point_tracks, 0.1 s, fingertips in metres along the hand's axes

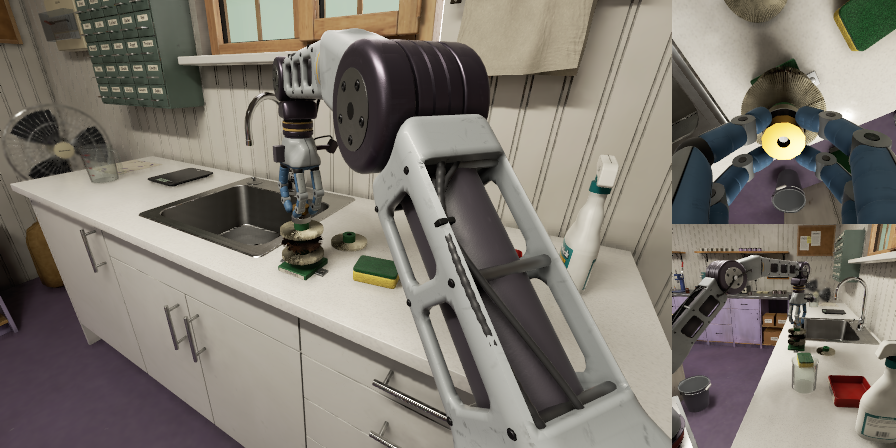R -76 -37 705, -1 91 41, 55 35 -76, 19, tips 19 -17 147, 18 18 147, -18 17 146, -18 -17 147. Base. Head -14 24. Camera 407, 0 -91 -41
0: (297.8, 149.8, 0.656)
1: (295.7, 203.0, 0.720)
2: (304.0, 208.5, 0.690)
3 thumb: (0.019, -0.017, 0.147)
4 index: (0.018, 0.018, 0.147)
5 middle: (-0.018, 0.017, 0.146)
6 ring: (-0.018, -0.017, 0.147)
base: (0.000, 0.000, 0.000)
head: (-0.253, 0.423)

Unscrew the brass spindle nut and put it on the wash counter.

0: (297.8, 149.8, 0.657)
1: (295.9, 203.8, 0.716)
2: (303.7, 207.7, 0.695)
3 thumb: (0.019, -0.012, 0.145)
4 index: (0.018, 0.011, 0.145)
5 middle: (-0.018, 0.011, 0.144)
6 ring: (-0.018, -0.010, 0.145)
head: (-0.250, 0.423)
